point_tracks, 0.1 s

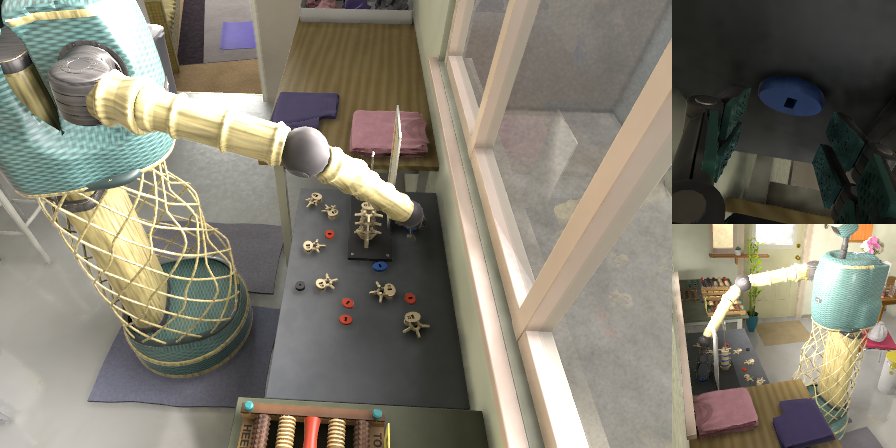R 276 -11 1580, 20 9 97, -94 -25 22, 64. Base. Camera 1171, 0 -69 -72
0: (409.4, 216.5, 1.463)
1: (422.0, 222.8, 1.570)
2: (399.4, 217.2, 1.589)
base: (0.000, 0.000, 0.000)

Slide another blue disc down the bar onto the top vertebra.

0: (409.3, 216.8, 1.472)
1: (422.0, 223.1, 1.580)
2: (399.5, 217.5, 1.599)
